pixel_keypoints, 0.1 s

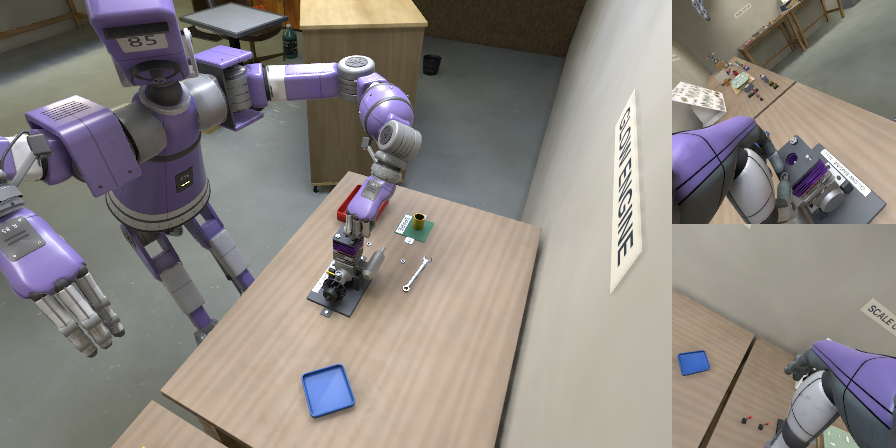R -308 102 499, 1 74 67, 79 41 -46, 96, tips 15 -12 123, 21 106 124, 4 106 125, -13 107 122. L 57 20 918, 1 73 68, 62 -54 57, 4, tips 17 -33 106, 18 -61 108, 6 -43 74, -10 -40 66. Base. Camera 796, -1 -74 -68

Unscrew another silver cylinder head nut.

R202519500 L525451499529510496517516502t500500500i500500500m500499500r500500500 B500500500
